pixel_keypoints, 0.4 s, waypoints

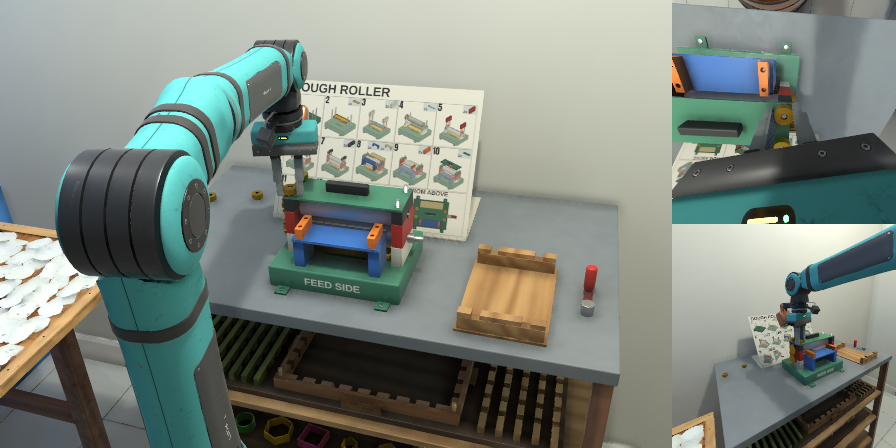R -83 -65 1233, 5 87 50, -100 2 7, 24. Base. Camera 737, -5 -86 -50

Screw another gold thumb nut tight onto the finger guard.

R447352500459449492449439509 B500500500
